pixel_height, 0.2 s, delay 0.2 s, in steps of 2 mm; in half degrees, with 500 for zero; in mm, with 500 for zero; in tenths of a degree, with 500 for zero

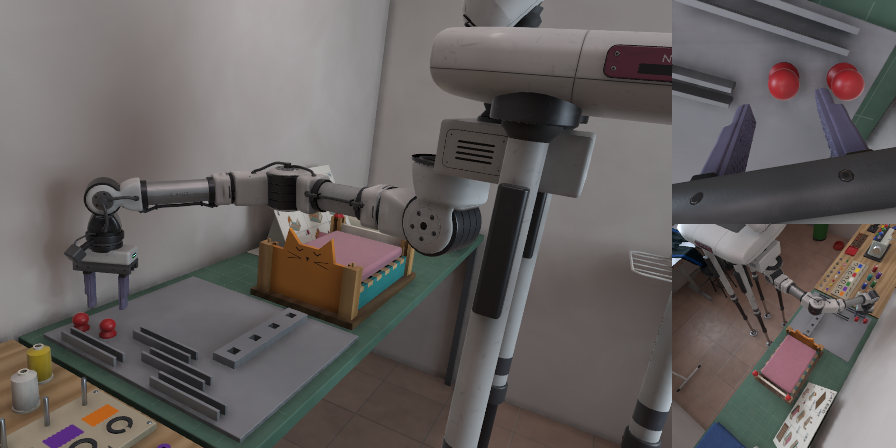R -425 473 918, 1 100 0, -100 1 -1, 52. Base. Camera 1318, 3 27 96, 99 -10 0

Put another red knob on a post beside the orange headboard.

R107306416500500500500 B500500500
